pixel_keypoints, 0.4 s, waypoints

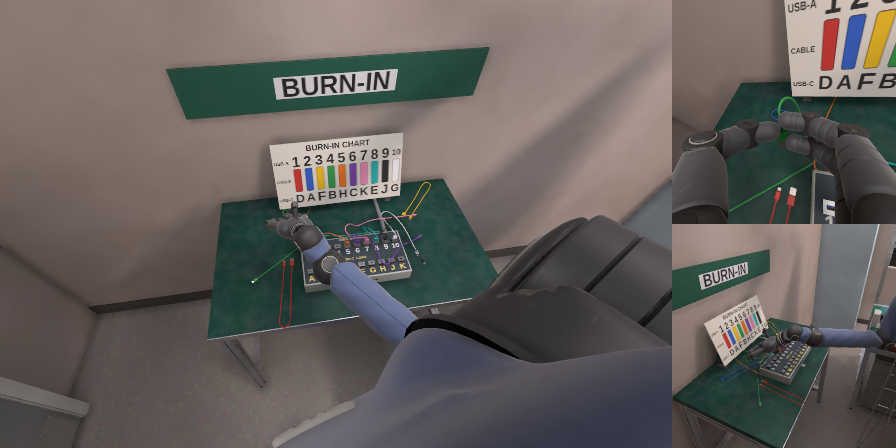R -173 -12 1050, -38 -20 90, 92 -8 38, 2, tips 0 -16 159, 15 2 159, -15 13 161. Base. Head -35 50. Camera 953, 0 -64 -77

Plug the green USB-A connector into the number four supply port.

R494506534483480523486480517t500510494i500495497m500491495 B500500500 E501500
